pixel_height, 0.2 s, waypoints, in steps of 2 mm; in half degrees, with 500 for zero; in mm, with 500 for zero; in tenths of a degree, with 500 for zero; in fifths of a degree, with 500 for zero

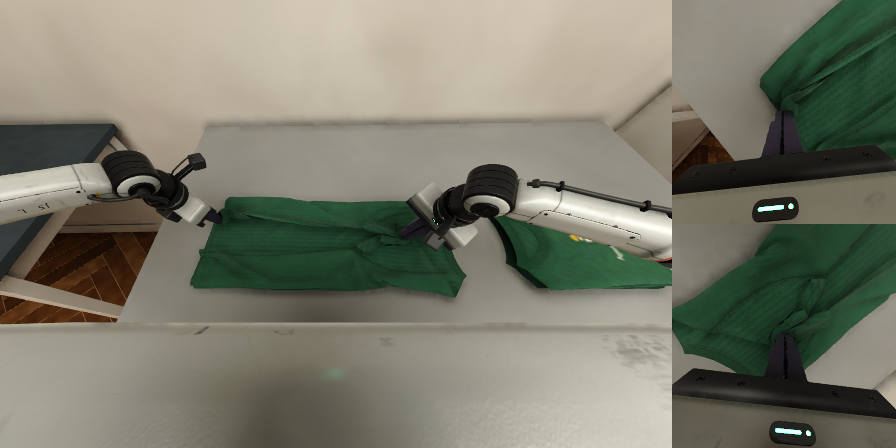R 182 497 282, -16 95 27, -63 -30 71, 3. L -330 512 338, -1 95 31, 83 18 -53, 2. Base. Head 0 58. Camera 1349, 0 85 53, 100 0 0

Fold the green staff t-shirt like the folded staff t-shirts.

R406232426500500500532 L215217419500500500533
